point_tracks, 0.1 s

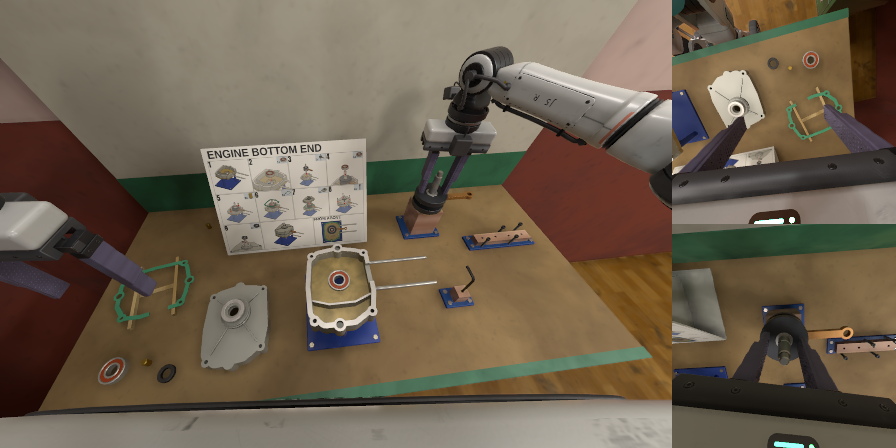R 252 -94 578, 0 63 77, 100 7 -6, 46. L -365 98 347, 0 63 77, -100 2 -1, 128. Base. Camera 550, 0 -63 -77
0: (451.3, 144.5, 0.485)
1: (419.6, 185.8, 0.580)
2: (445.9, 187.4, 0.576)
10: (13.6, 242.5, 0.254)
11: (51.2, 287.2, 0.346)
12: (148.0, 285.1, 0.348)
base: (0.000, 0.000, 0.000)

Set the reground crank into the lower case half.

0: (451.2, 144.4, 0.485)
1: (427.4, 186.2, 0.578)
2: (437.9, 186.8, 0.577)
